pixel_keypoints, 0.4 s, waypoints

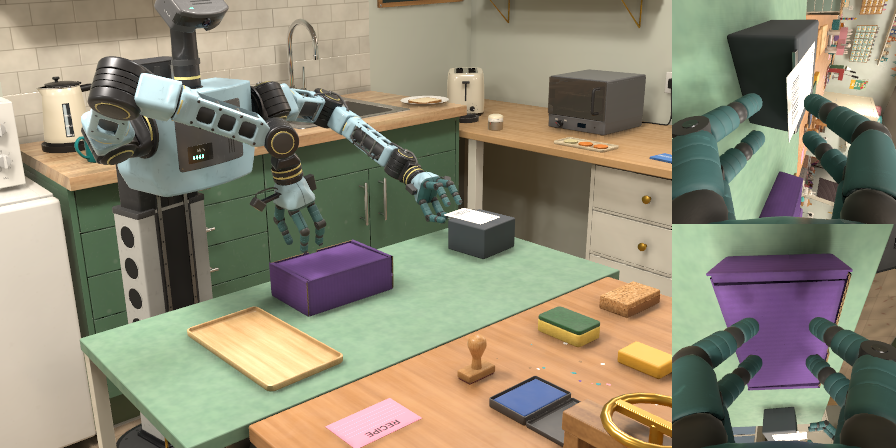R -66 30 1572, 19 88 44, -57 -26 78, 40, tips 19 -28 131, 19 28 132, -19 28 131, -19 -28 131. L 281 -36 1922, 50 56 -66, 15 -81 -57, 33, tips 19 24 131, 19 -26 131, -19 -25 131, -19 25 131. Base. Camera 653, -4 -95 -31

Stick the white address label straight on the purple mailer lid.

R454441500i500500500m500500500r500500500 L590441492620471495617489490t500490500i500508500m500508500r500492500 B500500500
